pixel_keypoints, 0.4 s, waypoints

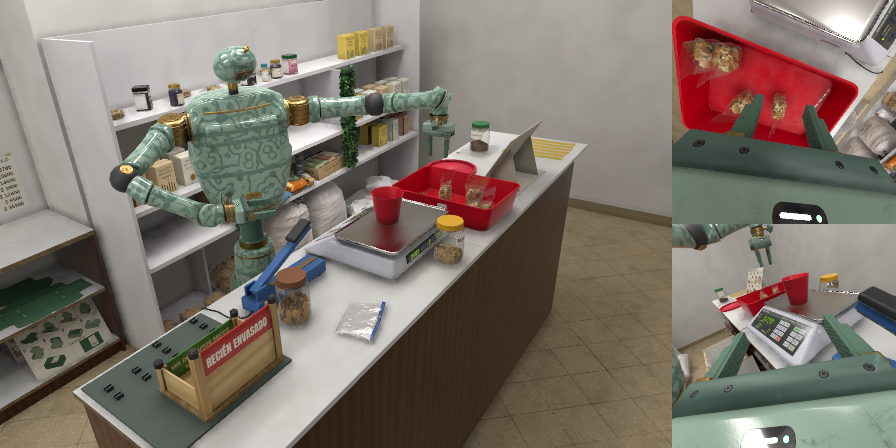R -228 -58 1807, 96 -14 25, 29 40 -87, 100. L 390 -270 2012, 6 90 44, -84 -19 50, 53. Base. Camera 942, -5 -90 -44

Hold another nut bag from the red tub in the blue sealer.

R398481500 L601348500 B468545499
